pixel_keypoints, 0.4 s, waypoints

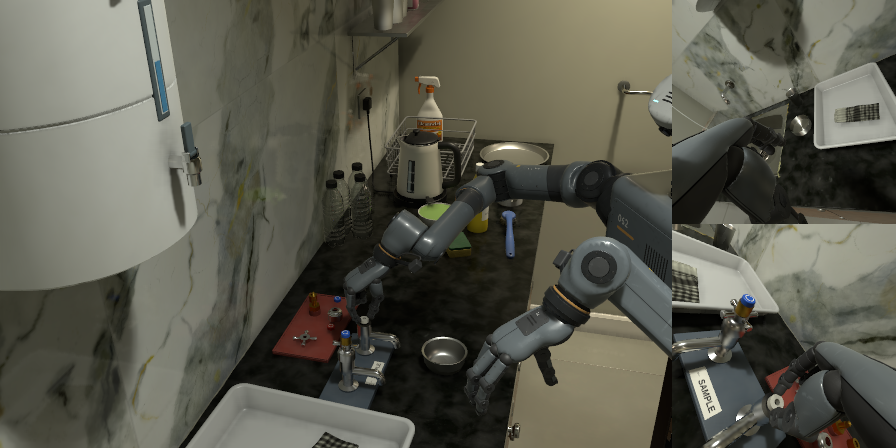R 63 206 1608, 5 89 46, -98 13 -16, 5, tips 17 32 124, 25 62 125, 6 44 66, -13 41 59. L 255 232 1021, 5 89 46, 98 -13 15, 96, tips 17 13 122, 29 -106 123, 6 -107 125, -18 -107 121. Base. Camera 1895, -5 -89 -46

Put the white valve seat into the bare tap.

R525568502533633502520636501t500498500i500501500m500500501r500500500 B500500500
